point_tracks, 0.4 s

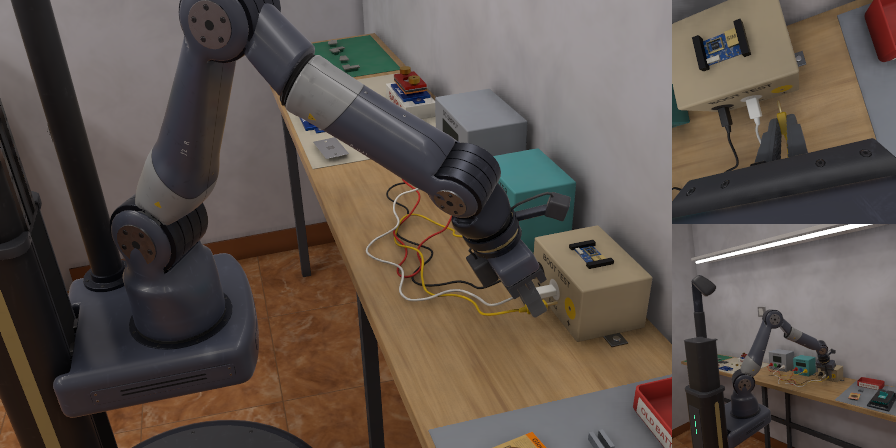R 260 103 993, 50 69 52, 21 49 -85, 11. Base. Camera 674, -8 -86 -51
0: (496.7, 239.5, 0.930)
1: (526.8, 294.4, 1.006)
2: (537.0, 307.8, 0.980)
base: (0.000, 0.000, 0.000)

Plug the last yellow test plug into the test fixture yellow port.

0: (510.0, 245.9, 0.929)
1: (541.0, 302.8, 1.000)
2: (547.8, 311.6, 0.983)
